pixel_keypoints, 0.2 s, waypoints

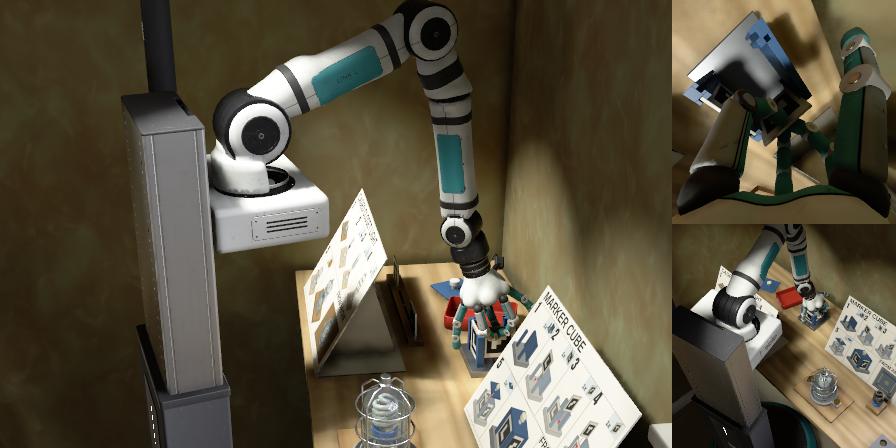R 339 229 1826, 36 89 29, 6 28 -96, 2, tips 0 -8 132, 91 -30 145, 5 8 133, -6 8 133, -89 -29 145. Base. Camera 994, -2 -93 -38

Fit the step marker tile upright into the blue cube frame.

R644591501660664499663668503t500514488i500500500m491484483r509484483l499500500 B500500500
